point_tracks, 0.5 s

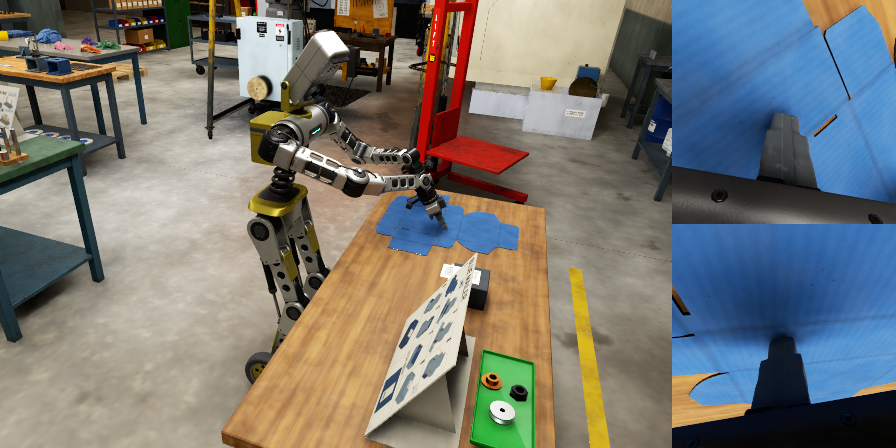R 417 7 1880, 51 79 35, 12 -47 88, 0. L 395 -96 2072, 41 87 26, 39 9 -92, 0. Base. Camera 887, 4 -88 -47
0: (429.5, 199.9, 1.838)
1: (443.4, 226.2, 1.872)
2: (443.0, 223.7, 1.889)
10: (417.6, 174.9, 2.041)
11: (429.4, 200.4, 2.063)
12: (426.7, 200.2, 2.081)
base: (0.000, 0.000, 0.000)

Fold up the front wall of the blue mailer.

0: (416.0, 196.8, 1.829)
1: (419.5, 226.3, 1.870)
2: (419.8, 224.0, 1.888)
10: (399.3, 174.6, 2.046)
11: (410.4, 200.6, 2.064)
12: (408.2, 200.3, 2.083)
